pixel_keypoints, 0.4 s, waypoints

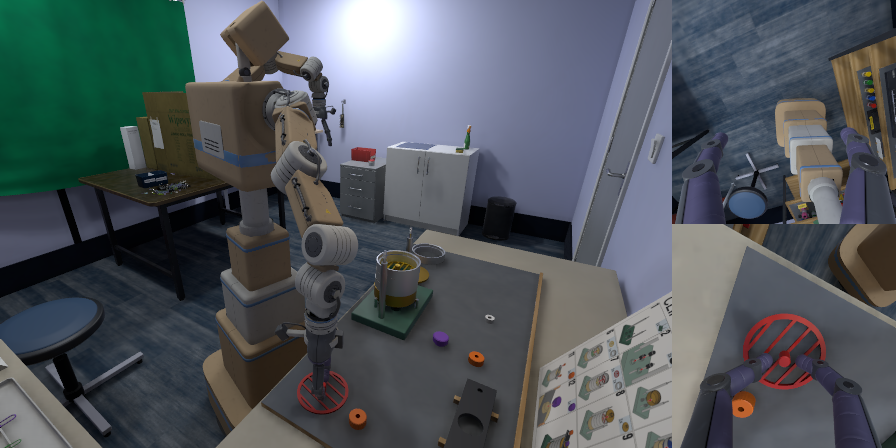R -26 321 675, 1 92 38, 16 -38 91, 26, tips 0 -21 146, 0 21 147. L -73 -373 1511, 0 92 38, 62 30 -72, 126, tips 0 75 146, 0 -74 147. Base. Camera 590, 0 -92 -38

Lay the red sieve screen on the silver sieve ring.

R485666500485747507487726492t500506500i500493500 L482333500 B500500500
